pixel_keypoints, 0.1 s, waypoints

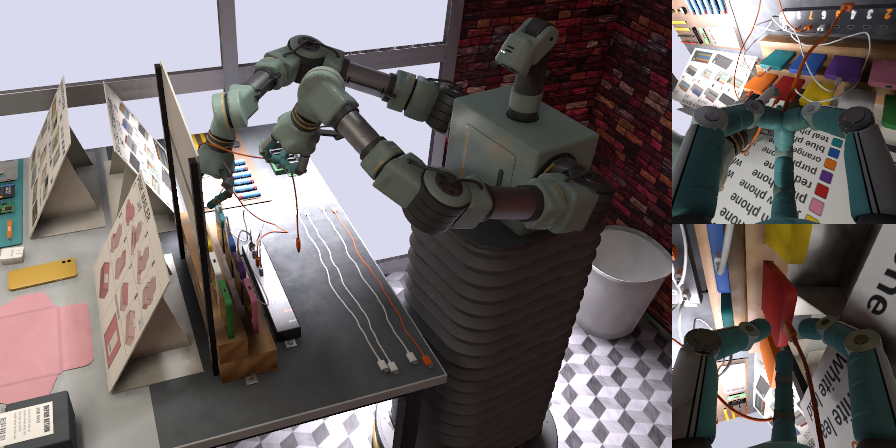R -304 -55 1555, -36 76 54, -93 -32 -16, 30, tips 0 -22 146, 20 12 146, -20 12 146. L -114 -127 1408, -38 45 81, 60 79 -16, 0, tips 0 6 134, 7 -4 134, -6 -3 135. Base. Camera 1116, 3 -81 -59

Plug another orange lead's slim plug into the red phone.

R388393496386465496362452496t500499500i500500500m500500500 L463357500t500493495i491505493m511506492 B500500500
